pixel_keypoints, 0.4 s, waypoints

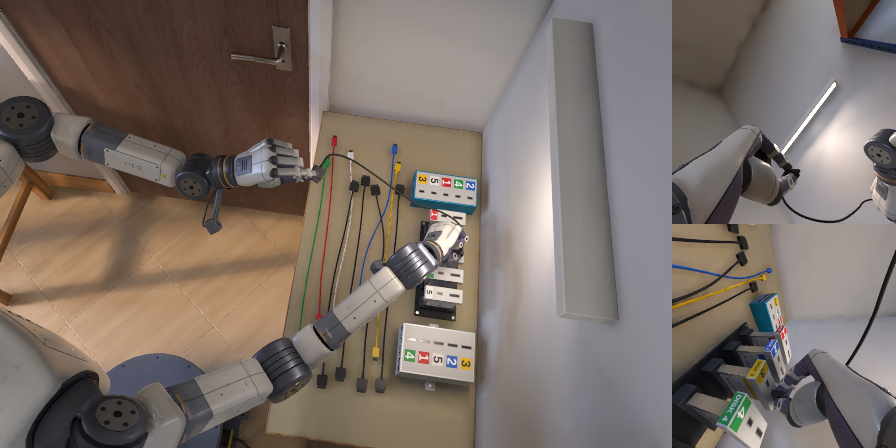R 271 64 1158, 65 39 66, 14 -91 40, 3, tips 13 37 124, 18 55 126, 7 55 125, -10 43 56, -22 42 51. L -48 -94 953, 94 2 33, -33 19 92, 0, tips 16 -35 124, 17 -53 126, 7 -45 63, -10 -43 56, -22 -42 51. Base. Camera 2000, 4 -40 -91

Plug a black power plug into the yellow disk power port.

R590510501617545501618536499t506529487i501482493m499486493r500500500l500500500 L411419501473426501476421501t503476490i504527488m500500500r500501500l500500500 B500500500
